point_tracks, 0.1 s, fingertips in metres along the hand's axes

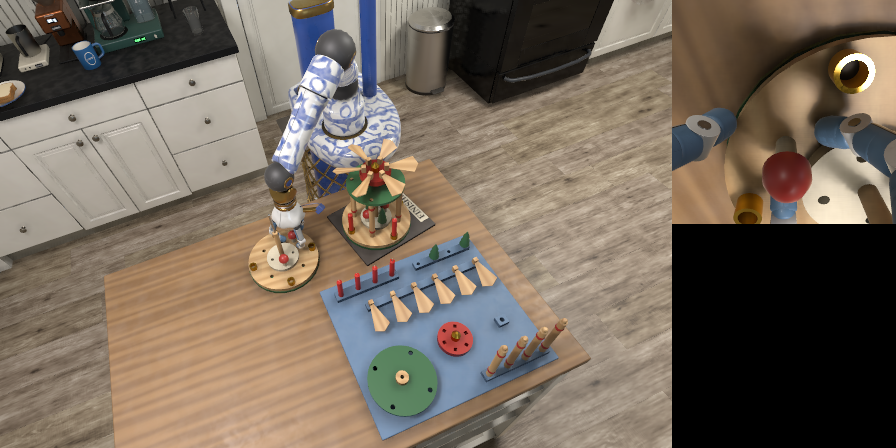R -125 38 1247, 6 62 78, -42 73 -54, 51, tips 0 -41 146, 26 15 147, -26 15 146. Base. Camera 1033, -8 -61 -79
0: (286.4, 209.8, 1.153)
1: (298.3, 227.2, 1.266)
2: (286.7, 245.2, 1.228)
3 thumb: (0.000, -0.041, 0.146)
4 index: (0.026, 0.015, 0.147)
5 middle: (-0.026, 0.015, 0.146)
base: (0.000, 0.000, 0.000)

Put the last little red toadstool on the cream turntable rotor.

0: (288.6, 206.1, 1.162)
1: (298.8, 227.2, 1.271)
2: (286.8, 243.8, 1.227)
